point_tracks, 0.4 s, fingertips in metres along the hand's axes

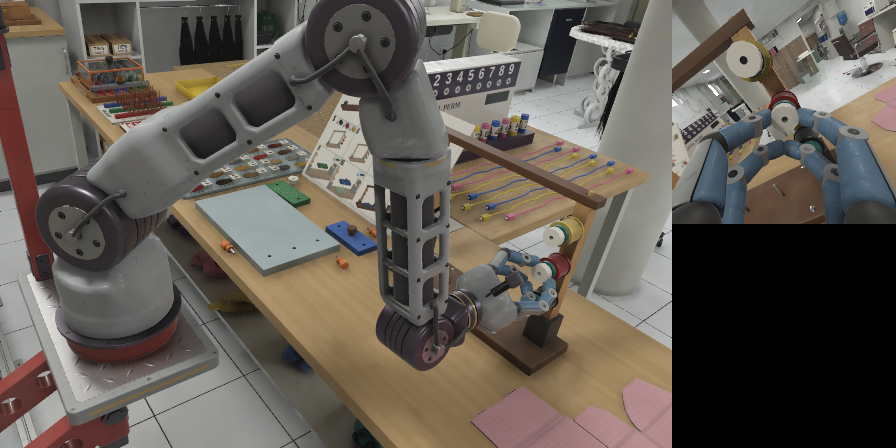R 304 84 846, 81 -23 55, 45 83 -32, 21, tips 18 -17 146, 18 19 146, -18 5 142, -18 -5 142. Base. Camera 648, 8 -86 -51
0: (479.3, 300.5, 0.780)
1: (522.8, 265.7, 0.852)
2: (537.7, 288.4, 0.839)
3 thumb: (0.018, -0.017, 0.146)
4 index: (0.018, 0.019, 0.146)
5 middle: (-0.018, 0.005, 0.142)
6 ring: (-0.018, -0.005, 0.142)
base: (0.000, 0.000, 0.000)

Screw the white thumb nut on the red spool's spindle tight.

0: (476.8, 296.1, 0.782)
1: (525.7, 265.2, 0.847)
2: (530.1, 280.3, 0.847)
3 thumb: (0.018, 0.011, 0.131)
4 index: (0.016, -0.021, 0.123)
5 middle: (-0.018, -0.020, 0.127)
6 ring: (-0.018, 0.020, 0.126)
base: (0.000, 0.000, -0.001)
